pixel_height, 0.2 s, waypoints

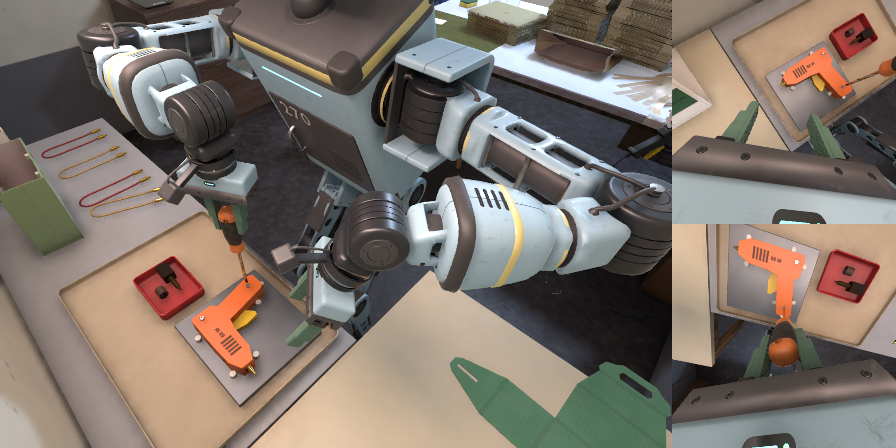R -176 476 466, 1 100 -1, -96 1 27, 32. L -52 506 305, -50 87 -2, -2 1 100, 68. Base. Camera 712, 1 71 70, 100 -1 0

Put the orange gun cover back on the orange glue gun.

R230223235500495500468 L296314206501501500500 B500500500
